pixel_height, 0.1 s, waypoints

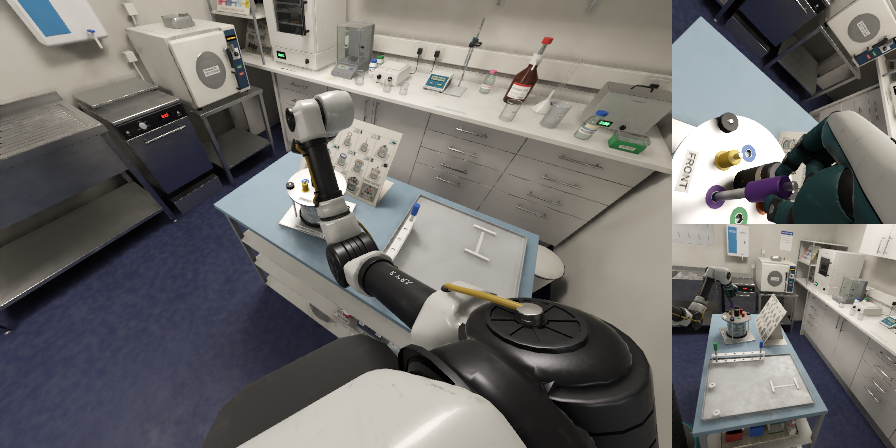R -64 402 572, 14 98 16, -73 -1 68, 7, tips 15 32 124, 15 62 125, 7 45 63, -10 42 56, -22 41 51. Base. Head -25 50. Camera 688, 0 77 64, 100 0 0

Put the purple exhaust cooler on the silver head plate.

R314164281498501499493t501513496i502487496r501499501l501499501 B500500500 E501500
